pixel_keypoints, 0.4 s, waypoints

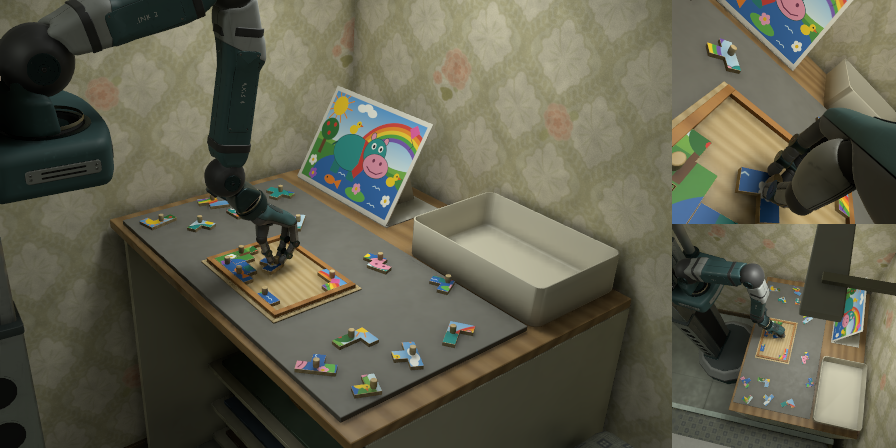R -122 66 1638, -2 89 45, 86 -22 47, 5, tips 15 33 124, 21 54 126, 4 53 125. Camera 850, 2 -89 -45

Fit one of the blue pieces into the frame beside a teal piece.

R443468456439550460448547457t501506498i500496499m500502500
